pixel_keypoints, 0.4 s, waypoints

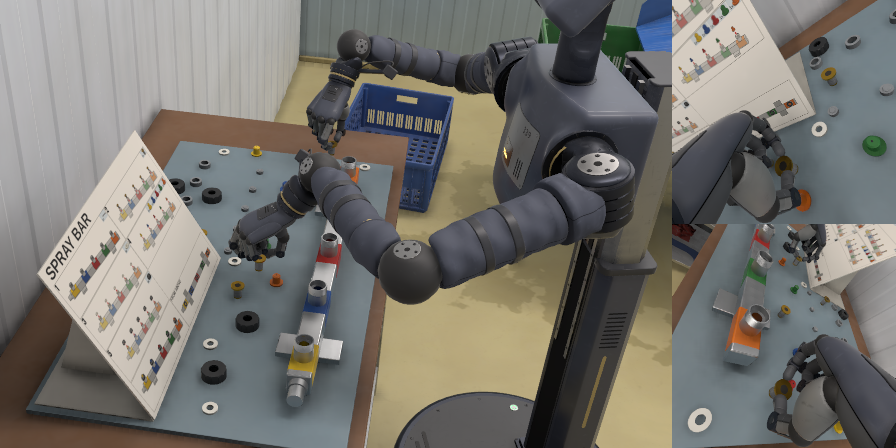R -10 -171 1975, -5 82 57, -49 47 -73, 10, tips 18 28 107, 18 63 108, 6 43 66, -10 40 58, -21 40 53. L -143 66 1658, -6 82 57, 99 -3 14, 10, tips 18 -28 107, 18 -63 108, 6 -44 66, -10 -40 58, -21 -40 53. Camera 1063, 5 -82 -57

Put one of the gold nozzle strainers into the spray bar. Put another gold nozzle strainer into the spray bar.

R503304450502378450498384453t500508496i501491496m500500498r500500500l500501498 L445464465448547466437547467t500493496i501510496m500499497r500500499l500499498
